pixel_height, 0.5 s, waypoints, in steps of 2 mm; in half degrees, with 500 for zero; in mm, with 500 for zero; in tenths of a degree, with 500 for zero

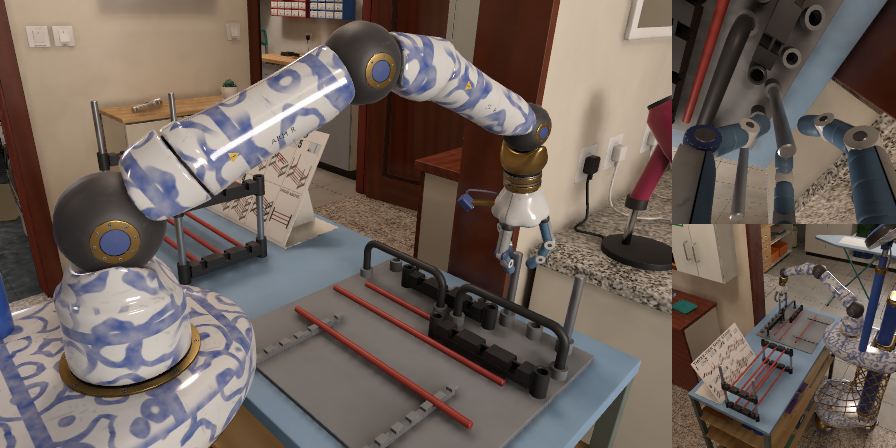R 334 422 826, 14 98 12, 73 -18 66, 30, tips 0 -23 147, 20 12 146, -20 11 147. Base. Camera 1366, 1 40 92, 100 -2 0

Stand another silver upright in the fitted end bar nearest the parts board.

R516259473500500500484t500509500i492495500m508495500
